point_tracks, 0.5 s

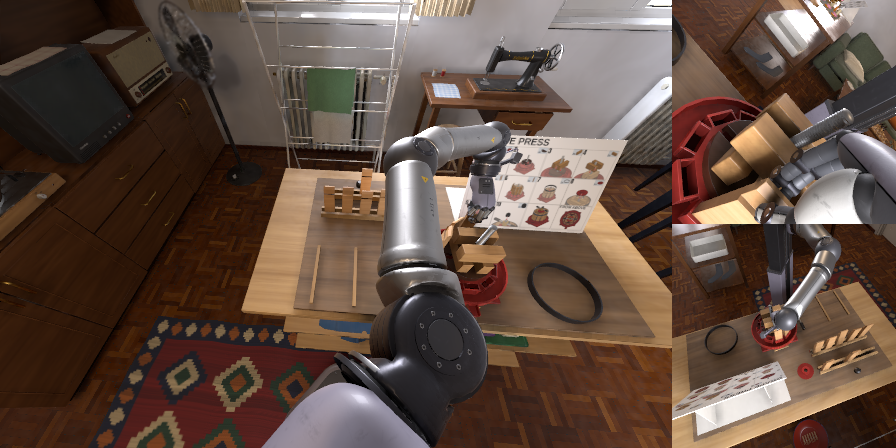R 374 -22 643, 2 57 82, -9 82 -57, 4, tips 13 31 104, 20 47 105, 6 48 105, -8 30 53. Base. Head -46 53. Camera 684, 0 -60 -80
0: (496.1, 183.6, 0.544)
1: (471.4, 211.2, 0.650)
2: (473.5, 218.4, 0.636)
3: (0.013, 0.031, 0.104)
4: (0.020, 0.047, 0.105)
5: (0.006, 0.048, 0.105)
6: (-0.008, 0.030, 0.053)
base: (0.000, 0.000, 0.000)
head: (-0.798, 0.925)

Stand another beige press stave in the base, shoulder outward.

0: (495.7, 186.5, 0.546)
1: (471.2, 213.7, 0.651)
2: (472.9, 219.6, 0.640)
3: (0.013, 0.034, 0.103)
4: (0.020, 0.045, 0.104)
5: (0.006, 0.046, 0.104)
6: (-0.008, 0.029, 0.053)
